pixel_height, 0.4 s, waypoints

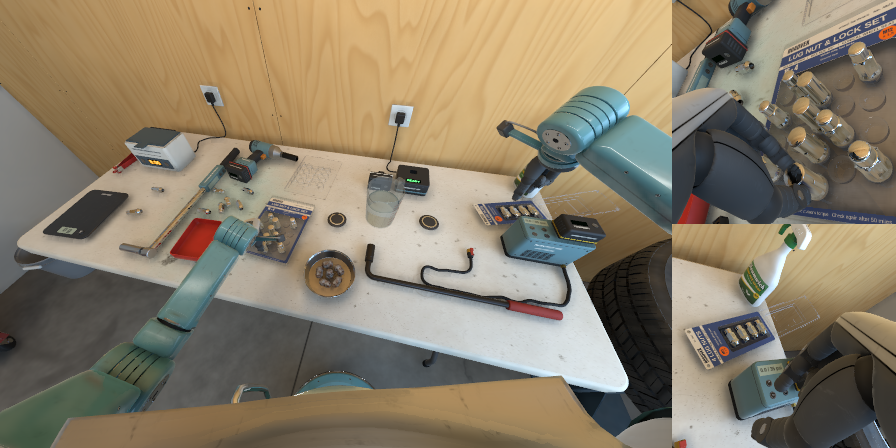R 431 356 374, 0 100 0, 88 0 47, 17, tips 15 24 125, 15 69 126, 6 43 74. L -234 589 380, 0 100 0, 35 0 -94, 5, tips 15 -32 124, 16 -61 125, 6 -44 69. Base. Head -4 52. Camera 636, 0 79 62, 100 0 0

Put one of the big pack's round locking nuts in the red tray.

R524190280t500500500i500500500m500500501 L257238075500500500495t502485496i502514495m500500495
